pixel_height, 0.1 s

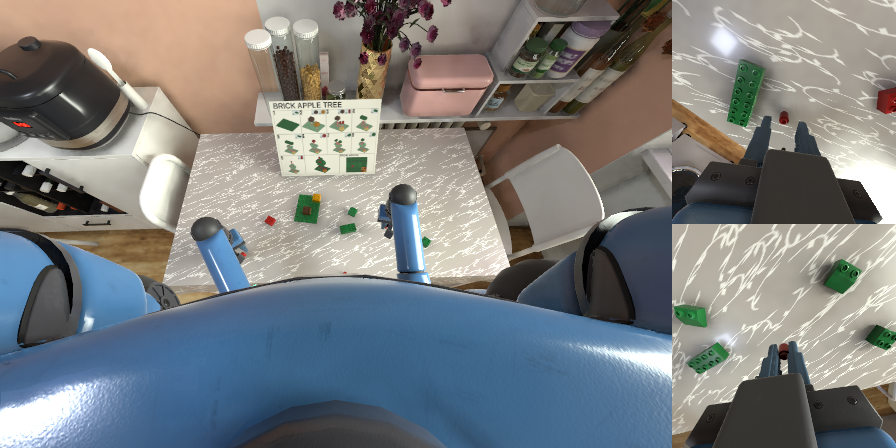R 194 797 326, 0 100 0, 99 0 -14, 15. L -361 807 224, 0 100 0, 80 0 60, 36. Base. Camera 857, 0 92 38, 100 0 0

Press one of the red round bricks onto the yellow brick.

R375219063500500500485 L238251051 B500500500
